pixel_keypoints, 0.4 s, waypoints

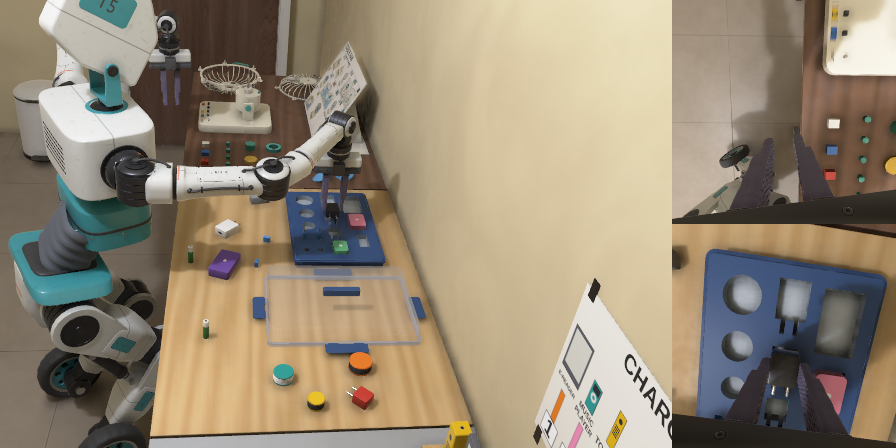R -10 -53 1963, -10 83 54, 99 1 16, 37. L -539 -404 2224, -10 83 55, 95 -8 29, 26. Base. Camera 1091, 10 -83 -55

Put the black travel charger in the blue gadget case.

R499420502488474502503474501 L334262500 B500500500
